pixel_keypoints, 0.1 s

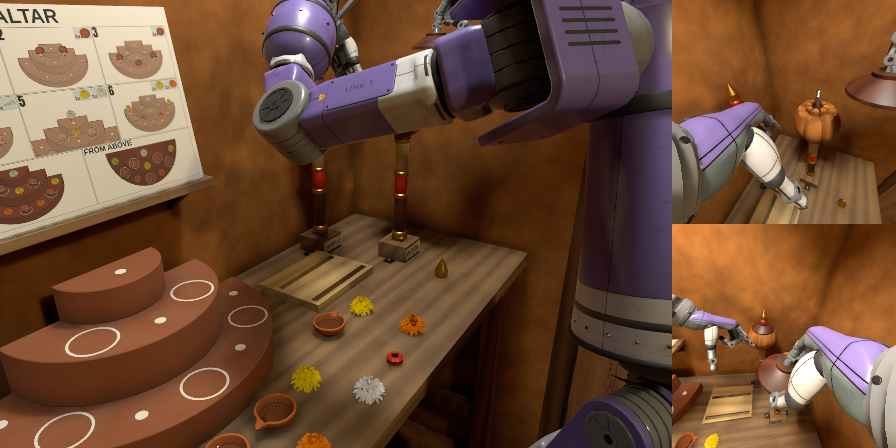R 222 -382 988, -38 90 20, -48 -38 79, 28, tips 15 17 124, 14 77 125, 6 43 75, -10 40 66. L 51 -292 1025, 46 79 39, 10 39 -91, 72, tips 15 12 123, 15 -106 124, 6 -43 74, -10 -40 66. Base. Camera 562, -2 -93 -37

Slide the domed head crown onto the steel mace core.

R618136542599216546587215540t500500500i500500501m500500500r500500501 L501192540529276543523269535t500500500i500500500r500500500 B500500500
